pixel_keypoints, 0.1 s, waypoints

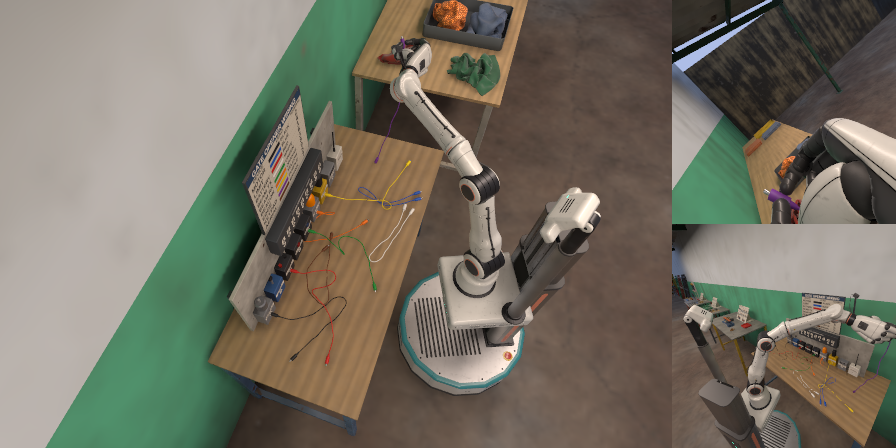R 252 -682 1755, -39 -61 69, 91 -38 18, 0, tips 25 51 155, 26 79 156, 9 64 89, -15 61 79, -32 60 72. Base. Camera 1819, -5 -50 -87

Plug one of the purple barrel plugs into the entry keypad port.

R588240506569225505574223505t500504499i501496498m500499501r501500500l501500500 B499500500
